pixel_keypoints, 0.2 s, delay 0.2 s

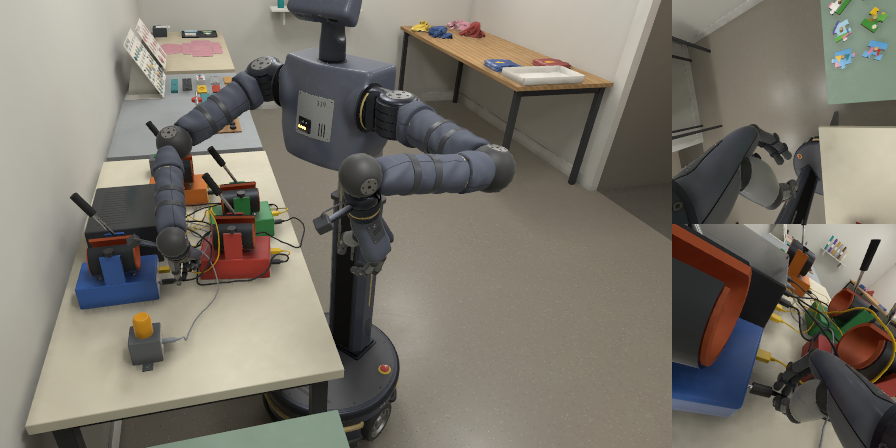R -433 150 1400, -14 84 52, 1 -52 85, 4, tips 15 37 125, 24 56 125, 6 55 126, -10 40 66, -21 39 59. L 29 68 1002, -37 32 87, -67 -74 -1, 29, tips 15 -25 124, 23 -68 126, 6 -69 125, -10 -40 66, -22 -39 59. Base. Camera 1711, 4 -85 -52

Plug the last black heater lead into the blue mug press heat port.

R338526498339582500340577495t500507498i500493499m500495498r500500500l500500500 L540523500504534500523565500t499501500i500499500m500500500r500500500l501500499 B500500500
